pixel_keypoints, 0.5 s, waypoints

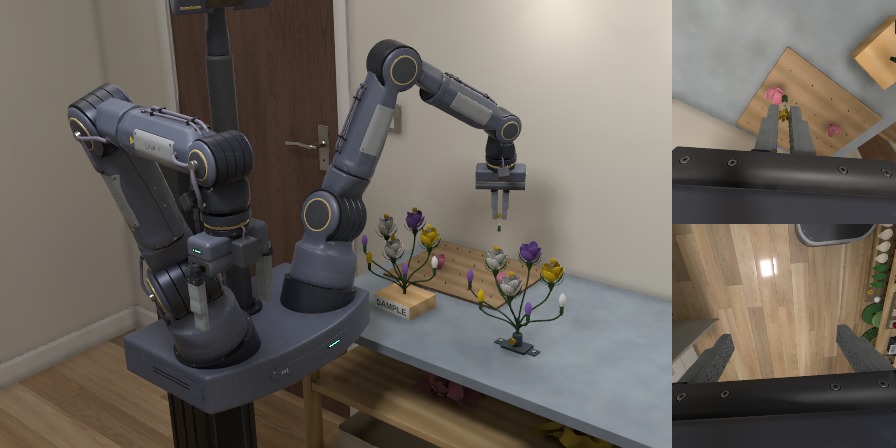R -147 120 1255, 4 93 36, 67 -29 68, 110. L 384 -25 2032, 7 87 49, -98 -3 20, 11. Base. Camera 973, -4 -93 -36

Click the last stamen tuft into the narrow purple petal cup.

R391507500364646500430598500 L686412434678484435689485436 B500500500
